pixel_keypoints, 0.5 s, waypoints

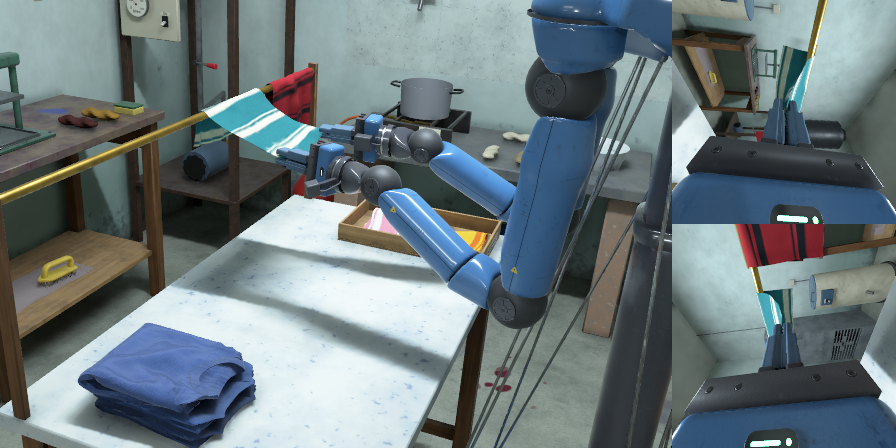R -22 -204 1641, -95 -17 26, -5 90 44, 2. L -102 -134 1475, -83 -29 49, 13 -94 -33, 8. Base. Camera 759, 5 -92 -39

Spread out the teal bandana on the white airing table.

R565356469512356481513366478 L530395475474389476475405474 B500500500
